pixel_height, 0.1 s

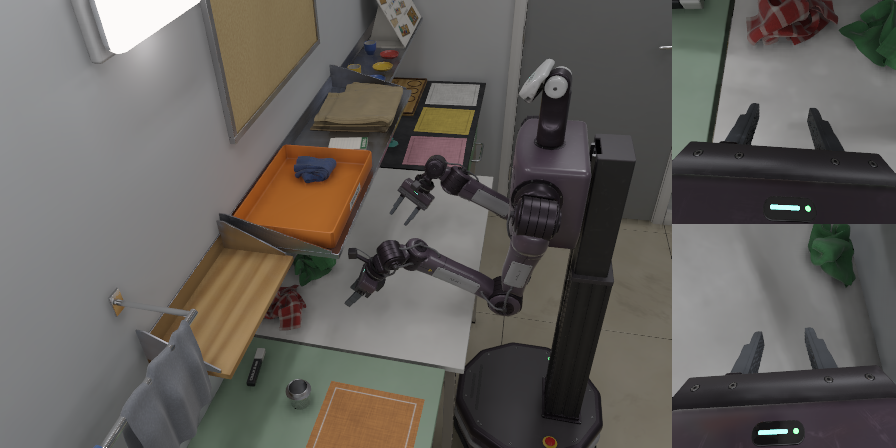R 116 1178 1609, -58 81 -12, -74 -45 50, 50. L -54 1221 1293, -56 81 15, 27 0 96, 59. Base. Camera 1324, -5 59 80, 100 8 0

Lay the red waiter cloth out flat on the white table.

R399215146 L344294106501498503503 B500500500
